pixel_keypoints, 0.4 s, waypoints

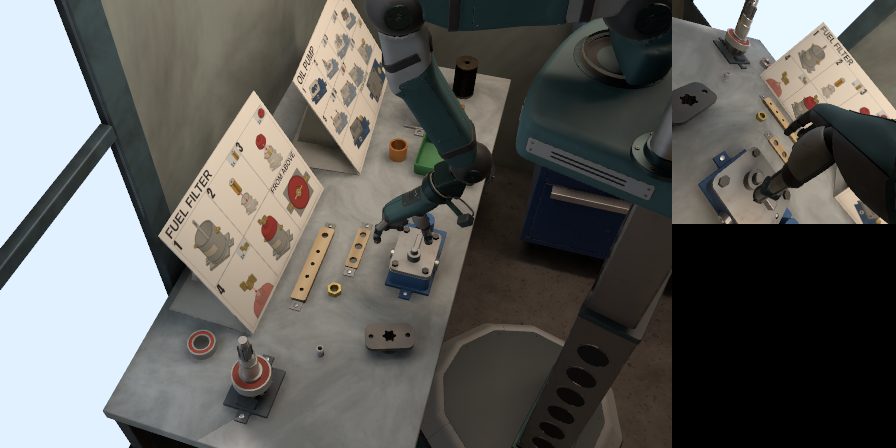R 132 30 1373, 2 63 77, -100 -2 4, 61, tips 15 -7 124, 15 95 125, 6 44 74. Camera 1207, -2 -64 -77

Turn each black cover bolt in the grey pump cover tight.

R573464517579506528554509522t501519487i501479483m499500500
